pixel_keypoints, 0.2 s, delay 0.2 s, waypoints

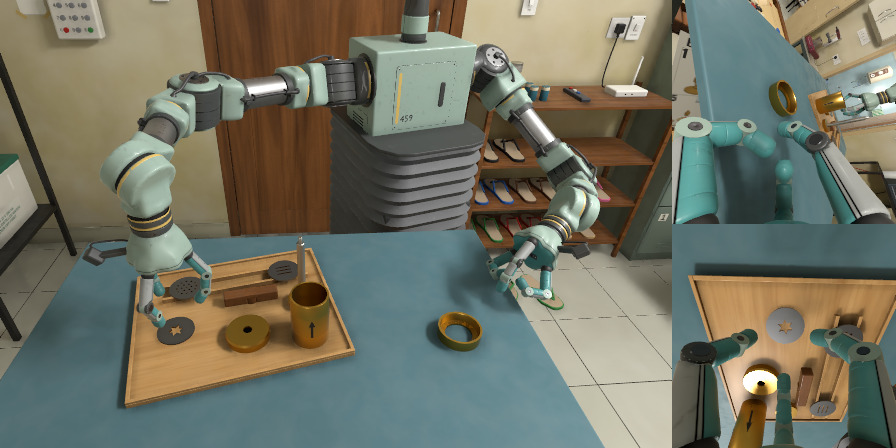R -272 128 745, -1 83 56, 21 -55 81, 68, tips 0 -42 147, 36 21 147, -36 21 147. L 309 115 828, -72 61 -32, -25 -66 -71, 9, tips 0 0 147, 16 -9 108, -16 -9 108. Base. Camera 1402, 1 -83 -55

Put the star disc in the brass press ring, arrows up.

R320550519323664513347606519t500500500i500500500m500500500 L701530499665583497664598501t500501500i500500501m500500501 B500500500
